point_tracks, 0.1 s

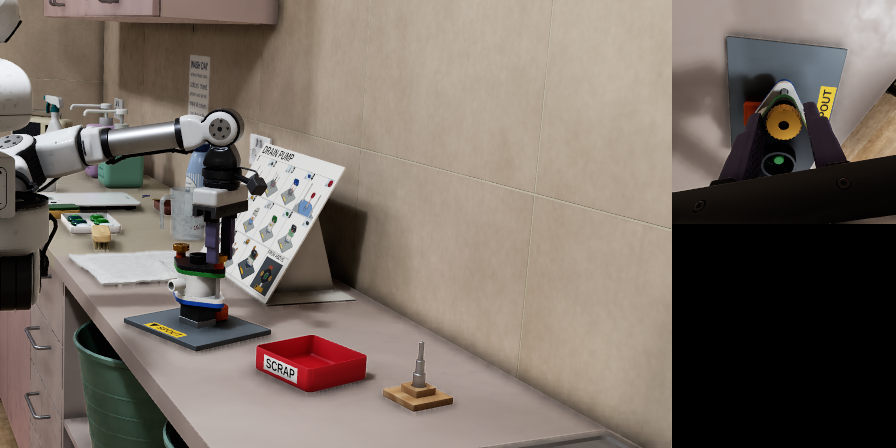R -205 54 1732, -5 98 18, -42 14 -90, 36. Base. Camera 1434, 6 -98 -18
0: (220.6, 186.0, 1.711)
1: (226.8, 250.9, 1.757)
2: (210.2, 256.2, 1.707)
base: (0.000, 0.000, 0.000)

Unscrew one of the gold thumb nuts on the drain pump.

0: (220.2, 186.1, 1.711)
1: (232.0, 252.2, 1.749)
2: (204.6, 255.1, 1.715)
